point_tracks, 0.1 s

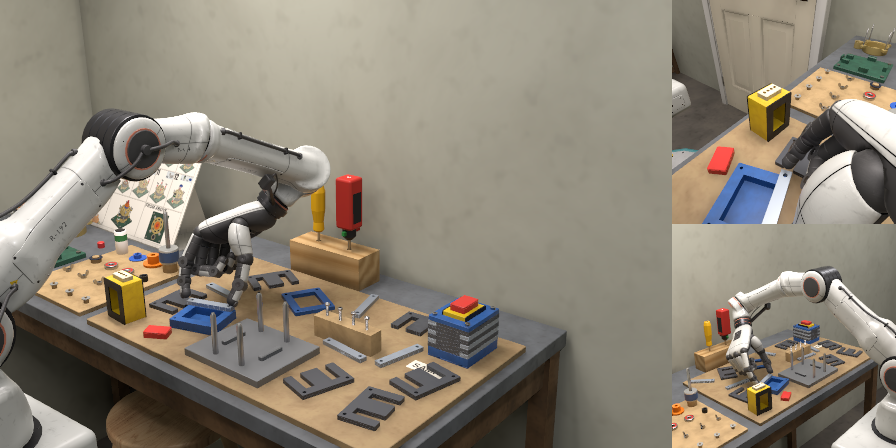R -239 129 1579, -19 97 -17, -92 -11 38, 53, tips 21 16 177, 21 118 178, 9 62 105, -14 57 92, -31 55 84. Base. Camera 1496, -2 -94 -33
0: (222.1, 229.5, 1.600)
1: (225.4, 293.7, 1.565)
2: (192.3, 288.3, 1.593)
3: (0.021, 0.016, 0.177)
4: (0.021, 0.118, 0.178)
5: (0.009, 0.062, 0.105)
6: (-0.014, 0.057, 0.092)
7: (-0.031, 0.055, 0.084)
base: (0.000, 0.000, 0.000)

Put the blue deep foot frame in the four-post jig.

0: (222.5, 227.2, 1.598)
1: (225.6, 291.4, 1.564)
2: (192.6, 286.0, 1.591)
4: (0.022, 0.117, 0.178)
5: (0.009, 0.061, 0.105)
6: (-0.014, 0.057, 0.093)
7: (-0.030, 0.056, 0.084)
